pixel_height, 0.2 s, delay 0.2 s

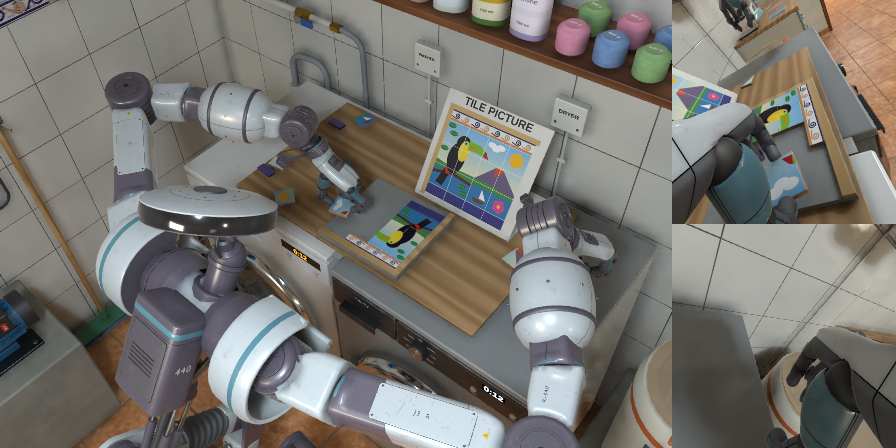R 435 1165 894, 1 100 0, 99 -1 12, 37, tips 23 18 142, 23 97 143, 9 54 93. L -85 1248 1227, -1 100 0, -89 -1 46, 30, tips 24 -24 135, 24 -93 137, 9 -56 79. Base. Camera 1314, -6 73 68, 100 8 0

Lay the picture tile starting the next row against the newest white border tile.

R579276149500500500501t500500500i500500500m500500499 L352210063501444498485t500493499i500508499m500500500 B500500500
